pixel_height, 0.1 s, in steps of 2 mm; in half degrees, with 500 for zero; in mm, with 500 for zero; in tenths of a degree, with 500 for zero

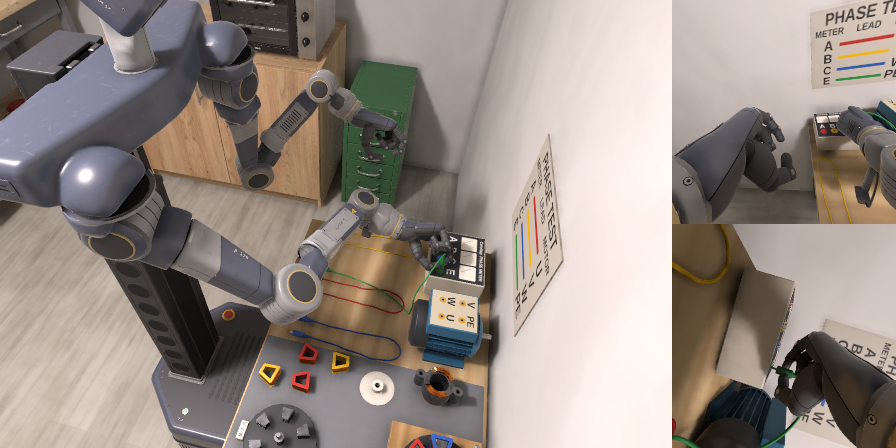R 261 827 619, 49 42 -76, 85 -5 52, 0, tips 17 36 106, 18 57 108, 6 45 63, -10 43 56, -22 42 51. L 138 712 862, 26 84 -47, -97 23 -12, 9, tips 18 -30 107, 18 -65 108, 7 -43 74, -10 -40 66, -22 -39 60. Base. Camera 1743, 1 74 67, 100 -1 0

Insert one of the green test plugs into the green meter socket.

R443268455500500500500t505525483i506477482m500499500r500500499l500500500 L387159515500500500501t500500500i500500500m500500500r500500499l500500500 B500500500
